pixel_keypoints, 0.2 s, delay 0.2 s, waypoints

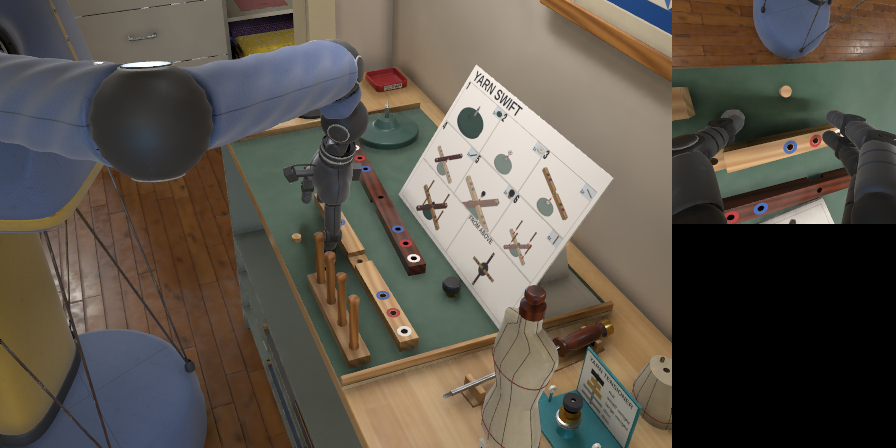R -29 -4 1364, -16 62 77, -18 -79 59, 109, tips 0 -66 177, 15 66 178, -15 66 178. Camera 862, -2 -80 -60

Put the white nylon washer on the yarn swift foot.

R493433501489539501477454502t500500500i500500499m500500499
